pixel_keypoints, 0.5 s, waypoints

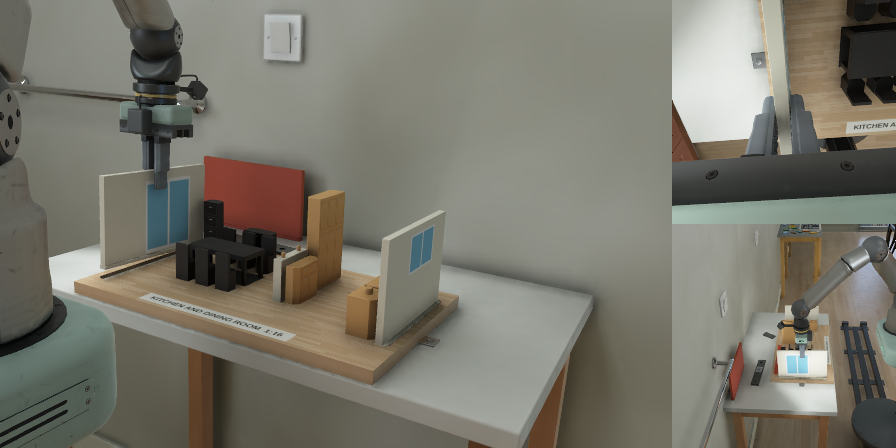R -286 -68 1038, -6 97 21, 87 16 -46, 10. Base. Camera 360, 5 -97 -25

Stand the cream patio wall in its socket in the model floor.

R321329502315442500325444505
